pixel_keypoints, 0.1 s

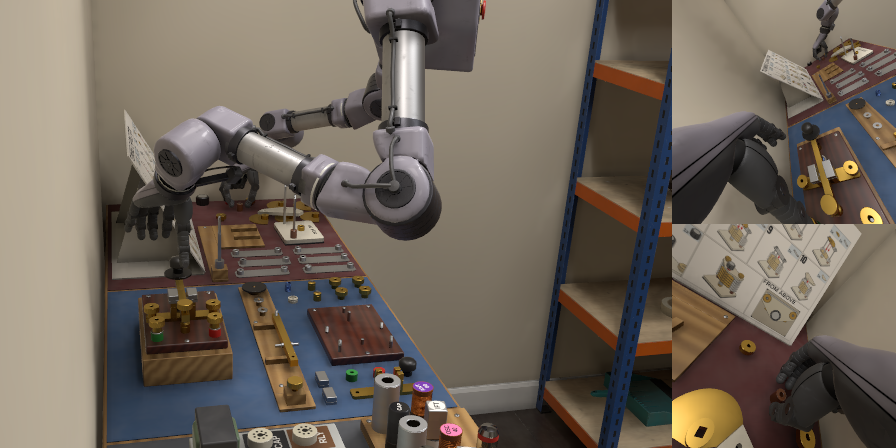R -249 -57 2153, -10 94 34, -99 -8 -7, 26, tips 15 27 124, 22 67 126, 5 68 125, -11 40 66, -27 37 60. L -268 35 1355, -7 92 38, 50 37 -79, 96, tips 15 12 123, 26 -105 124, 5 -106 125, -16 -106 122, -40 -102 103. Base. Camera 721, 5 -94 -34

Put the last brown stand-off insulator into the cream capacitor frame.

R406402501409469500398467501t500509500i499494500m500489500r500500499l500500500 L336428500 B500500500
